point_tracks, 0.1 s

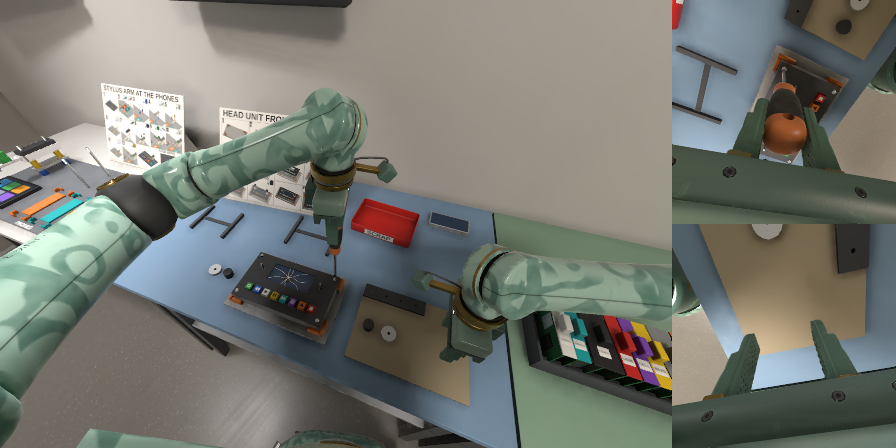R 209 214 449, 0 70 72, 35 -67 65, 52. L -3 14 470, 1 69 72, -16 71 -68, 31. Base. Camera 569, 0 -69 -72
0: (473.3, 309.6, 0.363)
1: (446.2, 357.9, 0.425)
2: (447.8, 319.9, 0.472)
10: (332.6, 179.5, 0.384)
11: (331.2, 240.0, 0.453)
12: (335.4, 220.8, 0.488)
base: (0.000, 0.000, 0.000)

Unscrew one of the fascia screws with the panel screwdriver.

0: (473.4, 309.7, 0.363)
1: (446.2, 357.9, 0.425)
2: (447.8, 319.9, 0.472)
10: (332.7, 181.0, 0.385)
11: (332.6, 234.9, 0.465)
12: (334.3, 227.4, 0.478)
